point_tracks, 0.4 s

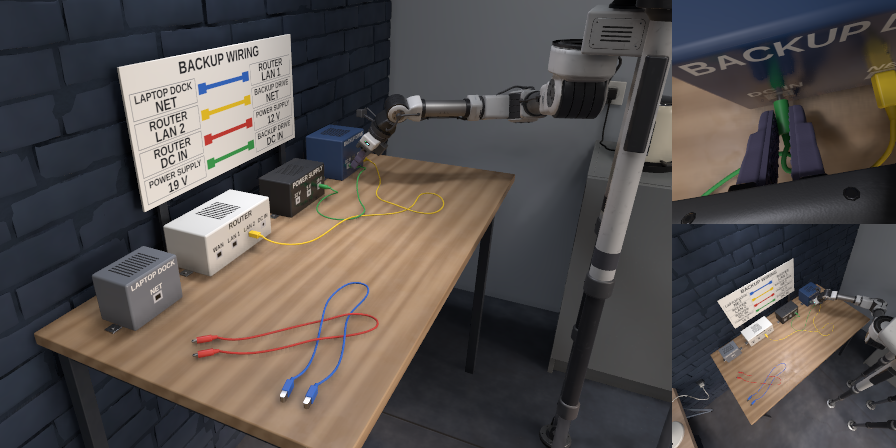R 62 -189 1664, -50 64 58, 45 -38 81, 10. Base. Camera 597, -1 -90 -43
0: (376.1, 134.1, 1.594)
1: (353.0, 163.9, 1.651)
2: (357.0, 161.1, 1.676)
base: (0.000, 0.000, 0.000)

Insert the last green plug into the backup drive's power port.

0: (373.5, 133.7, 1.598)
1: (351.1, 162.8, 1.660)
2: (353.8, 161.0, 1.676)
